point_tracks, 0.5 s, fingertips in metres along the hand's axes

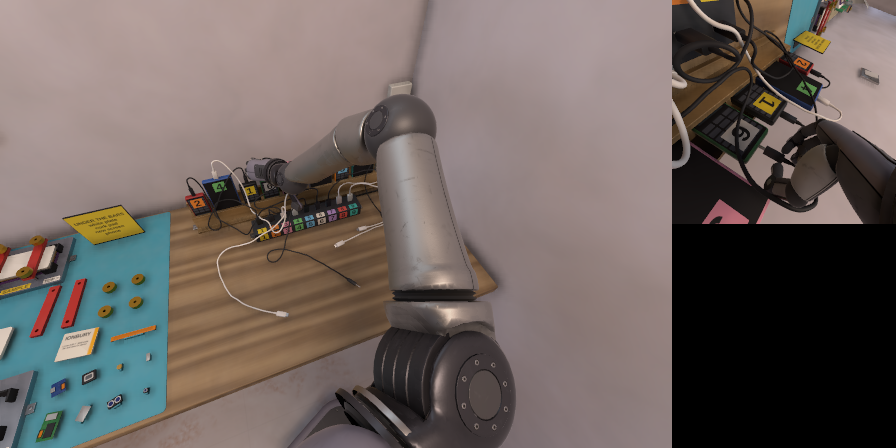R -197 -155 752, -5 -41 91, -100 4 -3, 8, tips 14 25 90, 15 54 91, 5 37 62, -8 33 57. Base. Head -45 51. Camera 1487, 0 -63 -78
0: (253.7, 177.8, 0.642)
1: (268.7, 166.5, 0.752)
2: (258.4, 166.8, 0.751)
3 thumb: (0.014, 0.025, 0.090)
4 index: (0.015, 0.054, 0.091)
5 middle: (0.005, 0.037, 0.062)
6 ring: (-0.008, 0.033, 0.057)
base: (0.000, 0.000, 0.000)
head: (-0.781, 0.892)

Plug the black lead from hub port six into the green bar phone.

0: (253.8, 176.6, 0.632)
1: (268.9, 165.3, 0.742)
2: (258.7, 165.6, 0.741)
4 index: (0.015, 0.053, 0.091)
5 middle: (0.006, 0.037, 0.062)
6 ring: (-0.008, 0.033, 0.055)
head: (-0.778, 0.892)
